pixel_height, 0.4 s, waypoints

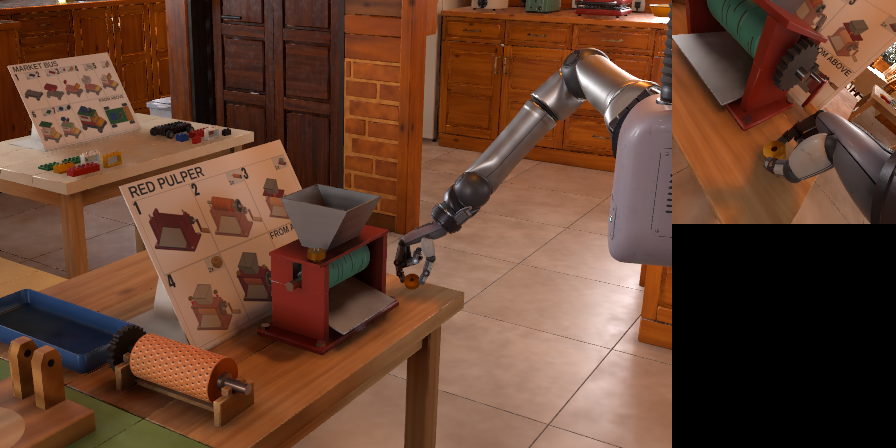R 149 620 1541, -8 95 -31, -96 1 27, 12, tips 13 22 104, 13 56 105, 5 37 53, -9 36 47. Base. Camera 656, 0 32 95, 100 -1 0

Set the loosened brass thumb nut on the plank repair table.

R412277036461500511488t502518494i503481493m500500500r500500500 B500500500
